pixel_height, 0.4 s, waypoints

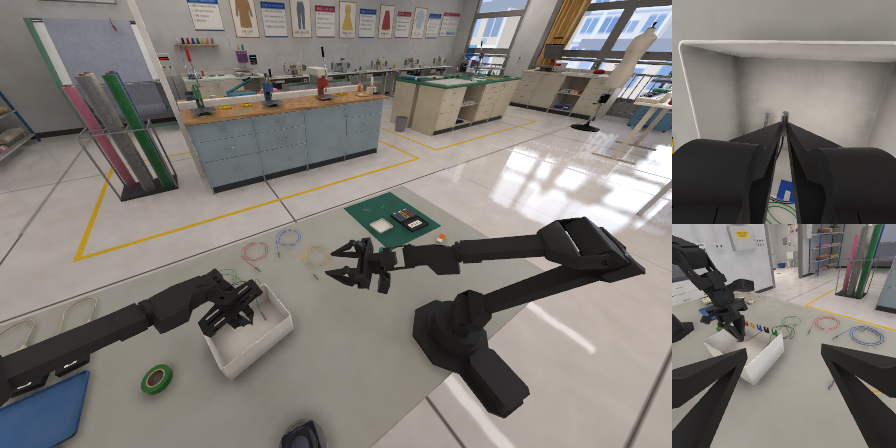R -9 468 402, -92 35 18, 20 4 98, 66. L -241 593 311, 13 97 18, -71 22 -67, 4. Camera 679, 0 63 77, 100 0 0

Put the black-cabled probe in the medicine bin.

R332263211 L255331039491500501496
